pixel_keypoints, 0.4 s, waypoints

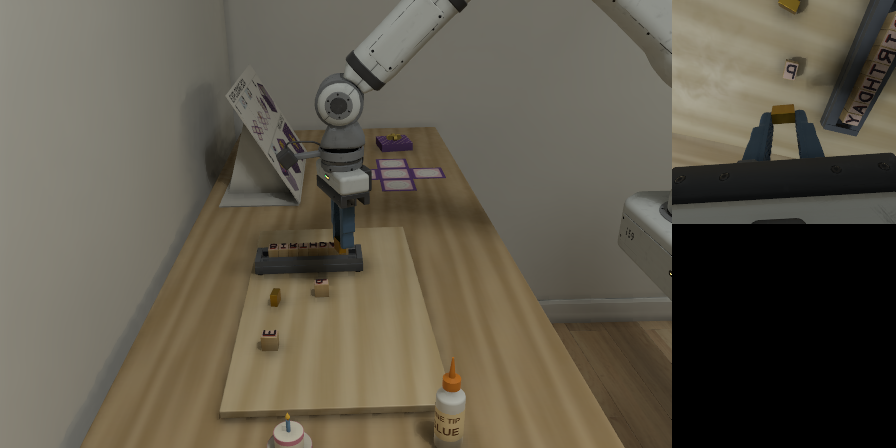R 12 21 1006, 3 92 40, -36 -37 86, 23. Base. Camera 543, -2 -92 -40

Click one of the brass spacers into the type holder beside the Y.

R516403591519505592517493583 B500500500
